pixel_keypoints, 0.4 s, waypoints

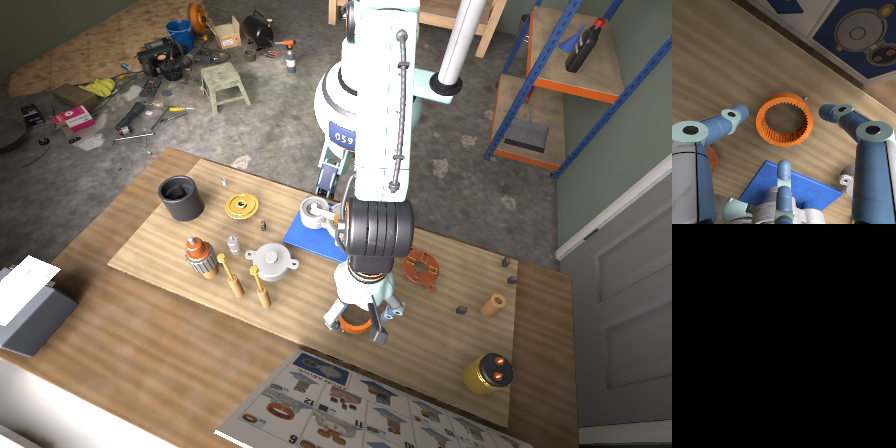R 41 148 597, -4 58 82, -94 -31 17, 90, tips 0 -53 147, 46 26 147, -46 27 146. Base. Camera 1438, 4 -57 -82

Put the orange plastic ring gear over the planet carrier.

R525586548546641542493611539t500499501i500500500m500500501
